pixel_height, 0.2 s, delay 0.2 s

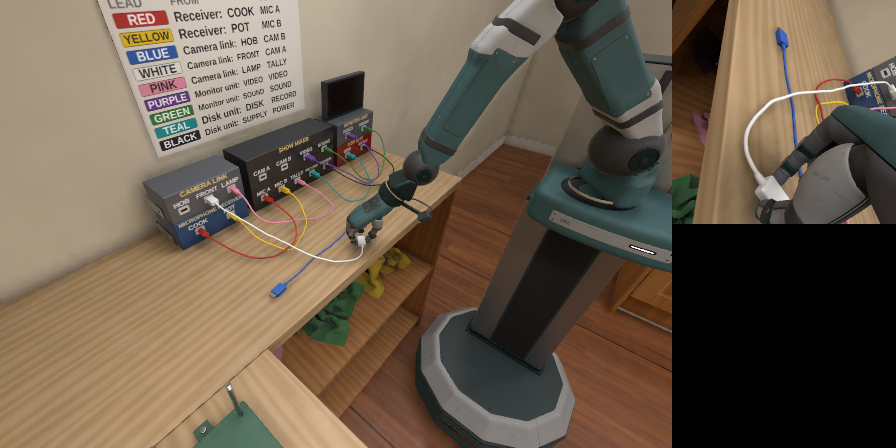R 62 524 604, -5 98 21, -97 -1 -23, 9, tips 15 28 124, 15 61 126, 6 44 71. Base. Camera 540, 0 62 79, 100 0 0

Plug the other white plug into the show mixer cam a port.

R360240015531463513496t500502500i500498499m500500500 B500500500
